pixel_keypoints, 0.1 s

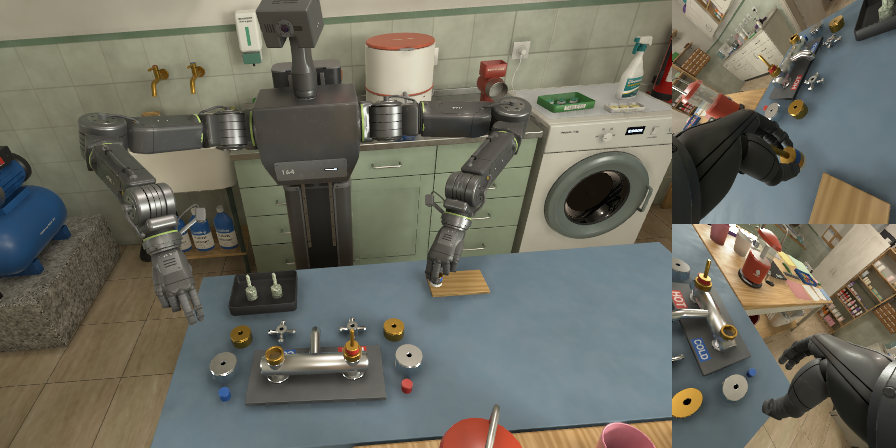R -264 152 767, 6 82 57, 44 49 -75, 50, tips 12 8 104, 20 70 105, 6 71 105, -8 33 56, -18 33 50. L 229 114 943, 6 81 58, 54 -51 67, 18, tips 13 -24 104, 20 -55 105, 4 -54 105, -8 -35 48, -18 -35 43. Base. Camera 735, -6 -82 -57

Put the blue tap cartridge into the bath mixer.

R339546500354602503360641497t500500500i501500500m500500500r500500500l500500500 L577517462577578459572587469t502484495i499508497m500508497r500500500l500500500 B500500500
